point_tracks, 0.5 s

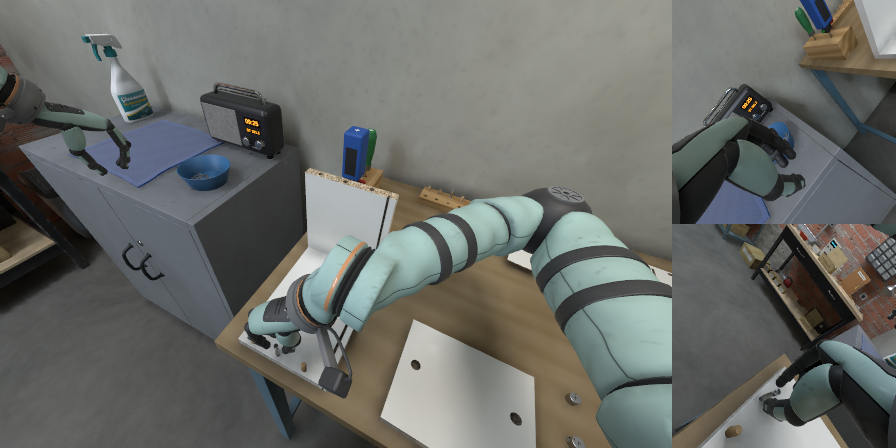R -87 177 380, -5 73 68, -98 -18 12, 9, tips 12 24 104, 13 54 105, 5 37 61. L -397 -104 462, -5 74 68, -57 53 -62, 18, tips 13 -24 105, 20 -55 105, 6 -55 105. Base. Head -14 32. Camera 442, 5 -73 -68
0: (263.7, 300.7, 0.299)
1: (284.5, 347.0, 0.378)
2: (265.6, 342.4, 0.382)
3: (0.012, 0.024, 0.104)
4: (0.013, 0.054, 0.105)
5: (0.005, 0.037, 0.061)
10: (66.3, 91.1, 0.381)
11: (98.1, 168.6, 0.450)
12: (121.8, 160.1, 0.474)
13: (0.013, -0.024, 0.105)
14: (0.020, -0.055, 0.105)
15: (0.006, -0.055, 0.105)
base: (0.000, 0.000, 0.000)
head: (-0.245, 0.563)

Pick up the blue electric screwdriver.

0: (262.4, 294.1, 0.290)
1: (283.9, 343.0, 0.369)
2: (264.7, 338.3, 0.373)
5: (0.005, 0.037, 0.062)
10: (66.4, 91.2, 0.381)
11: (98.1, 168.6, 0.451)
12: (121.8, 160.2, 0.474)
13: (0.013, -0.024, 0.104)
14: (0.020, -0.054, 0.105)
